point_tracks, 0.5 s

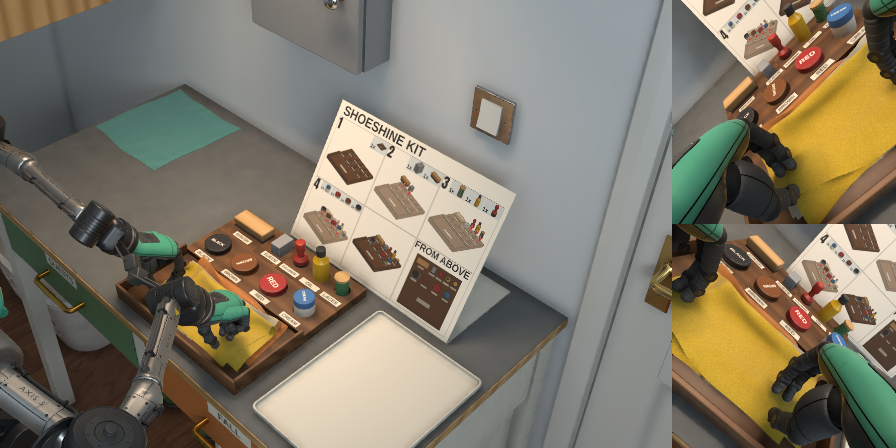R -204 200 1515, -1 76 65, 57 -53 62, 14, tips 15 33 124, 24 62 126, 6 61 126, -10 40 66, -21 39 59. L -321 116 1615, -1 76 65, -79 39 -47, 14, tips 15 -33 124, 24 -61 126, 6 -61 125, -10 -40 66, -22 -39 60. Base. Camera 1172, 1 -76 -65
0: (213.7, 287.9, 1.437)
1: (213.2, 342.1, 1.505)
2: (225.8, 330.4, 1.526)
3: (0.015, 0.033, 0.124)
4: (0.024, 0.062, 0.126)
5: (0.006, 0.061, 0.126)
6: (-0.010, 0.040, 0.066)
7: (-0.021, 0.039, 0.059)
10: (156.2, 236.6, 1.537)
11: (156.2, 288.4, 1.607)
12: (172.1, 280.9, 1.623)
13: (0.015, -0.033, 0.124)
14: (0.024, -0.061, 0.126)
15: (0.006, -0.061, 0.125)
16: (-0.010, -0.040, 0.066)
17: (-0.022, -0.039, 0.060)
base: (0.000, 0.000, 0.000)

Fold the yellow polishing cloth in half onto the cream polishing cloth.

0: (213.8, 289.8, 1.440)
1: (213.2, 343.9, 1.508)
2: (225.9, 332.1, 1.529)
3: (0.015, 0.032, 0.124)
4: (0.024, 0.062, 0.125)
6: (-0.010, 0.040, 0.067)
7: (-0.021, 0.039, 0.060)
10: (156.5, 238.6, 1.541)
11: (156.6, 290.2, 1.610)
12: (172.3, 282.7, 1.626)
13: (0.015, -0.033, 0.125)
17: (-0.021, -0.039, 0.060)
